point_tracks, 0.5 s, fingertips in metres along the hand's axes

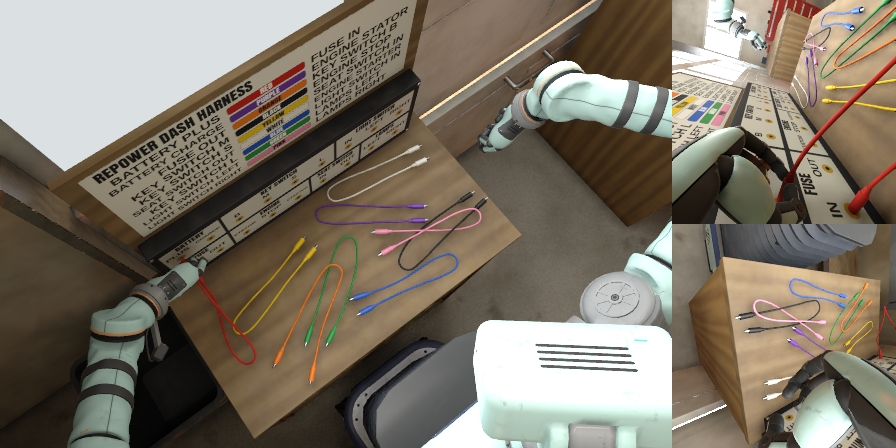R 296 -187 1014, -9 -37 92, -54 80 27, 11, tips 14 23 90, 15 56 91, 5 37 62. L -269 81 976, -13 -19 97, -78 62 2, 1, tips 15 -29 91, 15 -47 92, 6 -37 52. Base. Camera 1075, 0 -31 -95
0: (514.9, 139.4, 0.903)
1: (494.5, 118.6, 1.010)
2: (484.6, 132.1, 1.018)
3 thumb: (0.014, 0.023, 0.090)
4 index: (0.015, 0.056, 0.091)
5 middle: (0.005, 0.037, 0.062)
10: (178.4, 286.7, 0.859)
11: (184.4, 270.4, 0.976)
12: (193.4, 263.3, 0.975)
13 thumb: (0.015, -0.029, 0.091)
14 index: (0.015, -0.047, 0.092)
15 middle: (0.006, -0.037, 0.052)
base: (0.000, 0.000, 0.000)

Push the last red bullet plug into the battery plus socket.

0: (514.8, 139.5, 0.903)
1: (494.5, 118.7, 1.010)
2: (484.6, 132.1, 1.018)
5 middle: (0.005, 0.037, 0.063)
10: (175.7, 285.3, 0.860)
11: (182.3, 269.0, 0.977)
12: (190.8, 262.2, 0.977)
13 thumb: (0.017, -0.046, 0.080)
14 index: (0.019, -0.031, 0.080)
